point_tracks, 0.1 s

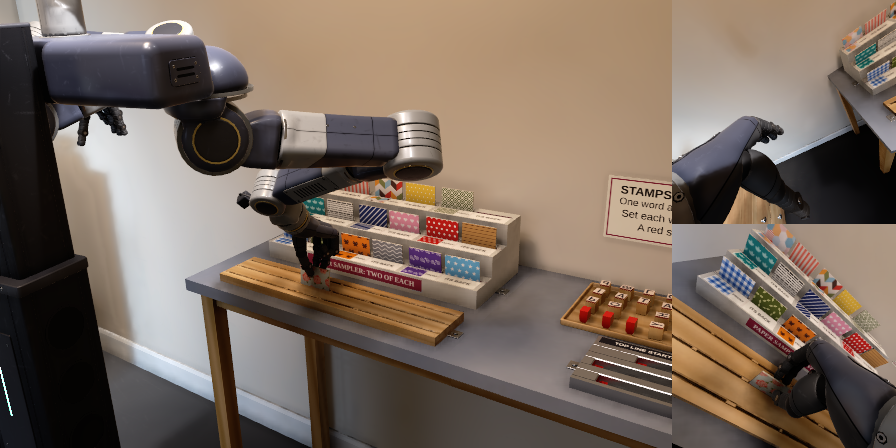R -44 91 1339, 9 92 38, 60 -35 72, 13, tips 15 33 124, 24 61 126, 7 61 125, -10 40 66, -22 39 60. L -524 -199 1447, 5 94 33, -48 31 -82, 96, tips 15 12 123, 21 -106 124, 4 -106 125, -13 -107 122, -28 -104 102. Base. Camera 589, -5 -94 -33
0: (307.6, 213.2, 1.293)
1: (308.7, 270.1, 1.327)
2: (318.5, 263.7, 1.351)
3: (0.015, 0.033, 0.124)
4: (0.024, 0.061, 0.126)
5: (0.007, 0.061, 0.125)
6: (-0.010, 0.040, 0.066)
7: (-0.022, 0.039, 0.060)
10: (92.4, 79.9, 1.408)
11: (80.7, 139.6, 1.400)
12: (120.9, 129.4, 1.495)
13: (0.015, 0.012, 0.123)
14: (0.021, -0.106, 0.124)
15: (0.004, -0.106, 0.125)
16: (-0.013, -0.107, 0.122)
17: (-0.028, -0.104, 0.102)
base: (0.000, 0.000, 0.000)

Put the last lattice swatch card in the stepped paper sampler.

0: (307.6, 213.3, 1.293)
1: (309.6, 269.5, 1.329)
2: (317.6, 264.3, 1.348)
3: (0.015, 0.037, 0.124)
4: (0.024, 0.055, 0.126)
5: (0.007, 0.056, 0.125)
10: (92.4, 79.9, 1.408)
11: (80.6, 139.6, 1.400)
12: (120.9, 129.3, 1.495)
